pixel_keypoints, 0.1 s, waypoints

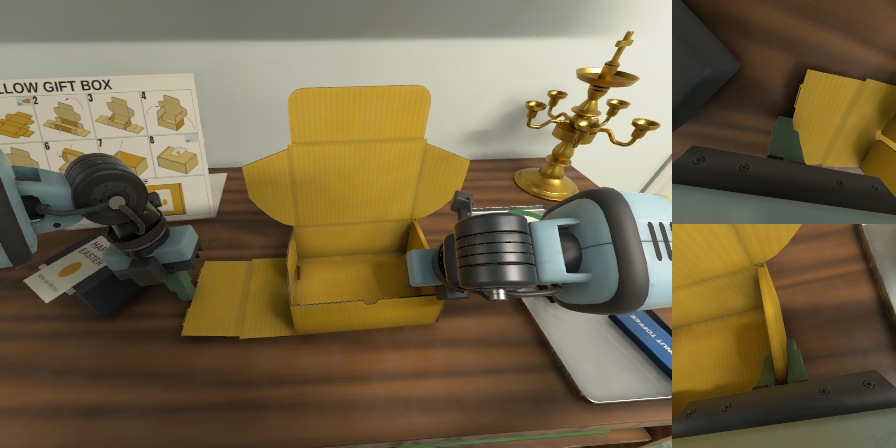R 151 84 499, -5 26 96, 100 -6 6, 9. L -248 112 483, 11 74 66, 99 -15 0, 0. Base. Head -8 41. Camera 428, 0 -75 -66

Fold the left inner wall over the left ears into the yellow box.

R617564511579576509593574509 L302515478358589478344594482 B500500500 E499500
